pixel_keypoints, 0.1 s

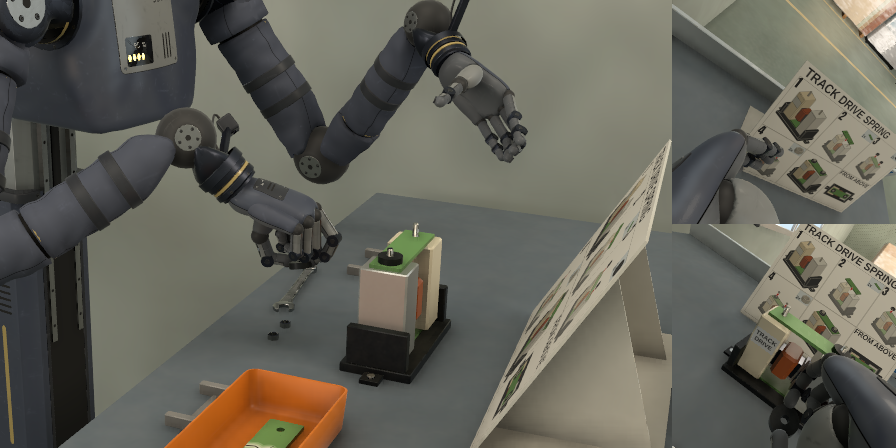R -43 56 1373, 17 89 43, 97 -7 -24, 13, tips 17 27 107, 18 65 108, 7 45 62, -10 43 56, -22 41 51. L 190 -136 1438, -22 60 -77, -88 -46 -10, 96, tips 15 12 123, 21 -106 124, 4 -106 125, -13 -107 122, -28 -104 102. Base. Camera 585, 3 -95 -32

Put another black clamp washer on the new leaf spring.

R473385506484516503499514505t500506497i501492497m500499501r500500500l501499501 L652279500 B500500500
